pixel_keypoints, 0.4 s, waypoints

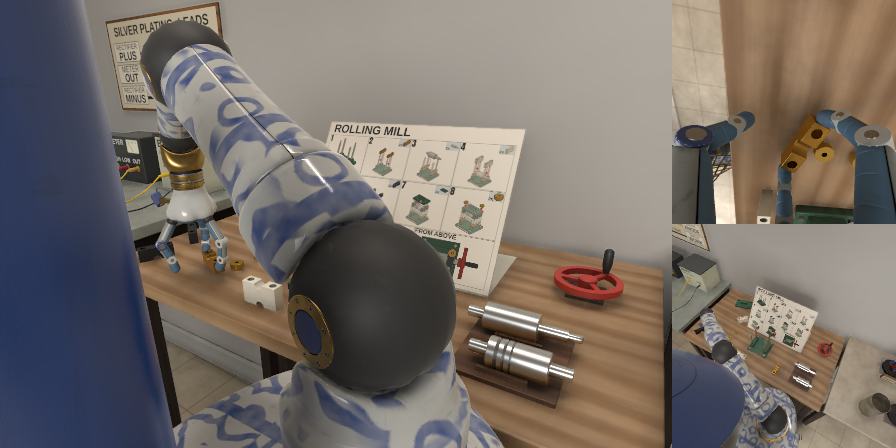R -269 71 862, 4 94 33, 85 -21 49, 81, tips 0 -46 147, 43 25 147, -43 26 147. Base. Camera 383, -4 -94 -33

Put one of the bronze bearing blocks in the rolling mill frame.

R387408470373503494416498449t500500500i488496499m512495499 B500500500
